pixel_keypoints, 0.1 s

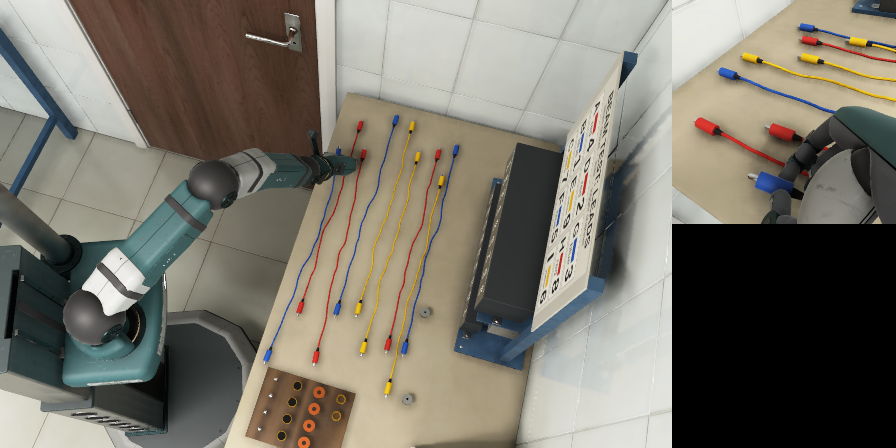R 4 -188 1778, -16 -32 94, 96 19 22, 1, tips 17 35 105, 18 57 108, 6 45 63. Base. Camera 2420, -1 -38 -93

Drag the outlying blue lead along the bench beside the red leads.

R513398509503383509507384508t502514492i503485490m500499501
